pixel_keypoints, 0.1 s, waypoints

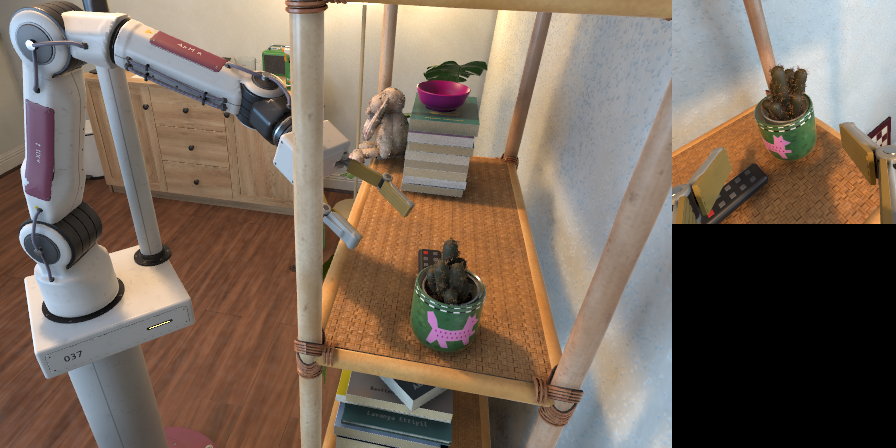R 61 -4 669, 65 69 -31, -69 37 -62, 106. Camera 1596, 2 -85 -53

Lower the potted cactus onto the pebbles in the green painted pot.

done
